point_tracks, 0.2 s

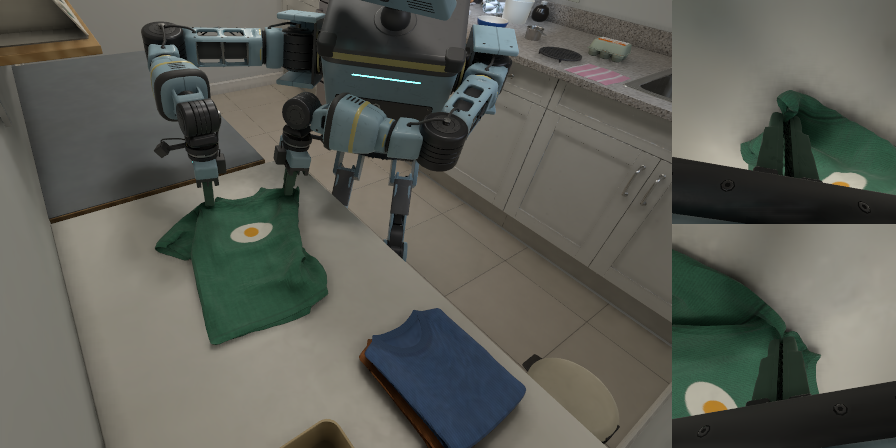R -302 -58 959, -9 77 63, -33 -62 71, 2. L -122 -89 1015, -22 78 58, 34 62 -71, 4. Base. Camera 626, 6 -76 -65
0: (202.3, 154.3, 0.883)
1: (208.9, 201.1, 0.951)
2: (207.9, 195.9, 0.967)
10: (294.7, 145.1, 0.945)
11: (288.0, 190.4, 1.006)
12: (285.6, 185.0, 1.023)
base: (0.000, 0.000, 0.000)

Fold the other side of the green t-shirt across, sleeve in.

0: (202.5, 154.7, 0.886)
1: (208.9, 201.0, 0.955)
2: (208.0, 196.2, 0.969)
10: (294.6, 145.6, 0.947)
11: (287.6, 190.1, 1.010)
12: (285.6, 185.7, 1.024)
